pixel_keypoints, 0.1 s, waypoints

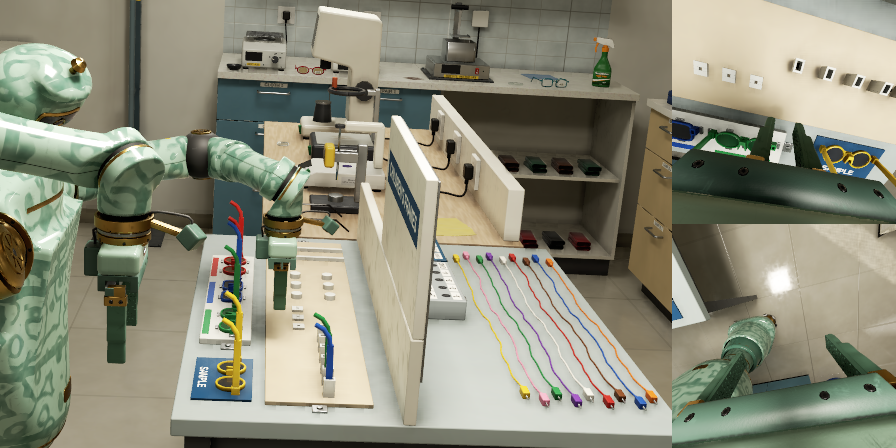R -259 133 1362, -6 96 28, 6 28 -96, 110. L -98 131 1954, -6 96 28, 6 29 -96, 26. Base. Camera 751, 6 -96 -28

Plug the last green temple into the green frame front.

R289521499294632500281693500 L444522483441628482441615482 B500500500
